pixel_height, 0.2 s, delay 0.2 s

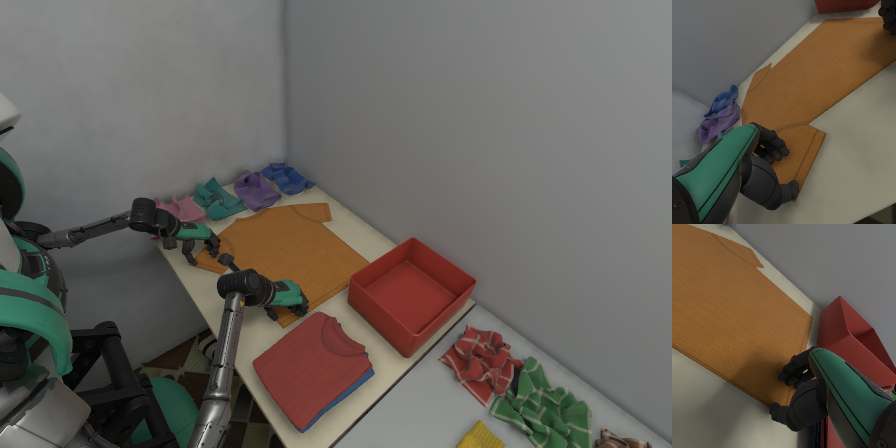R -80 691 486, 1 100 0, 75 0 66, 33, tips 15 23 124, 21 70 125, 4 71 125, -12 72 122, -28 74 109. L -330 690 656, -1 100 1, -75 0 -66, 38, tips 15 -20 124, 21 -73 125, 4 -73 125, -12 -74 122, -28 -76 109. Base. Camera 707, 5 63 77, 100 -8 0

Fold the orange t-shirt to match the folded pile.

R282311012500500500501t500500500i501501500m500500500r500500500l500500500 L203257012500500500499t500499500i500500500m500500500r500500500l500500500 B500500500
